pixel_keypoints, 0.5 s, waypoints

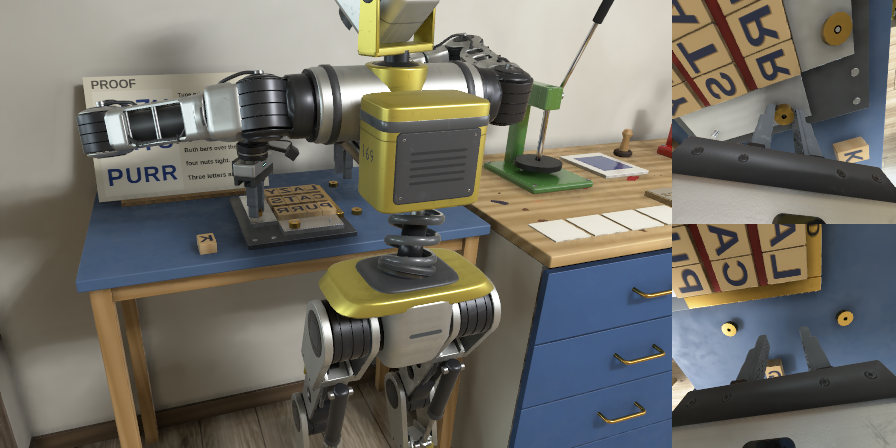R 18 -133 1317, -1 91 41, -40 -37 84, 41. L -178 -33 1173, -1 91 41, -24 39 -89, 24. Base. Camera 490, 1 -91 -41

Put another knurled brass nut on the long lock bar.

R507349500 L417401500412478515428476486 B500500500
